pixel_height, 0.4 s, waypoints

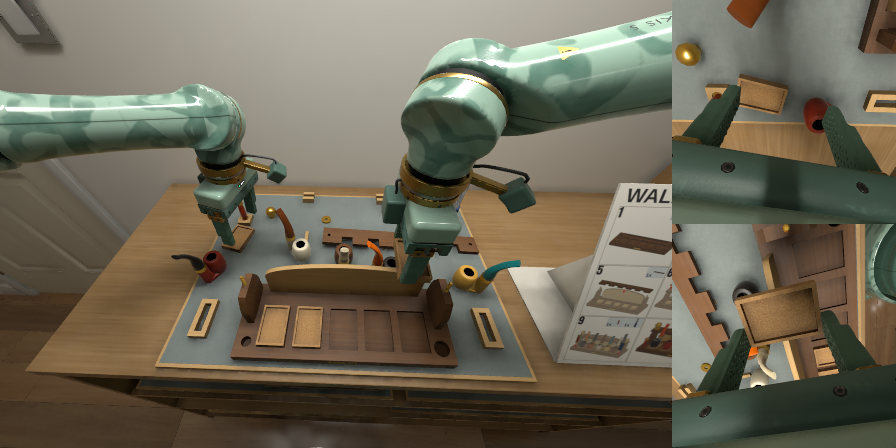R 101 293 213, 0 100 1, -6 1 -100, 68. L -190 356 334, -10 100 2, -25 0 -97, 78. Base. Camera 467, 0 73 68, 100 0 0

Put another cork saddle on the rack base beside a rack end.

R416307119499499500494 L238226063501503502500 B500500500
